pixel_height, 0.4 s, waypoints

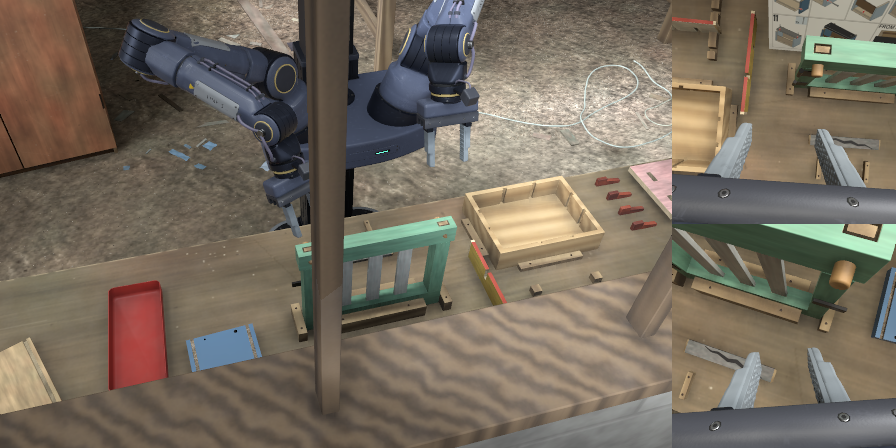R -50 950 915, 27 91 -31, -79 2 -62, 44. L 231 837 998, 8 94 -34, -97 -1 -26, 60. Base. Camera 1143, 1 72 70, 100 -1 0

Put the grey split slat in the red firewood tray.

R312228158498463497504 L448148318500500500499 B500500500
